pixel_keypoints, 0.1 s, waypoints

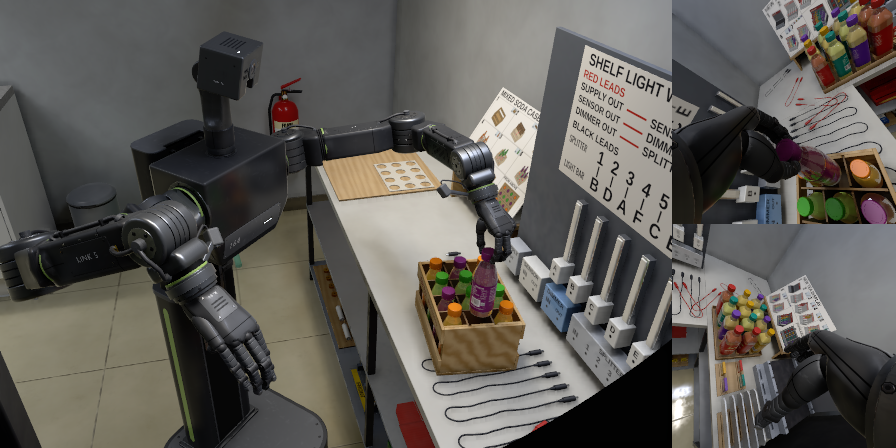R -128 183 763, 1 85 53, 83 29 -48, 81, tips 13 -10 103, 18 89 104, 3 90 105, -11 90 102, -24 88 86. L 324 64 1214, 1 85 52, -52 -44 73, 24, tips 13 -20 104, 20 -57 105, 5 -57 105, -9 -36 47, -18 -35 43. Base. Camera 1806, -1 -85 -52

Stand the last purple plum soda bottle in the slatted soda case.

R394598500376683499433727500t500500500 L658487512645553507656564516t501486496i499508498m500505498r500500500l501501501 B500500500
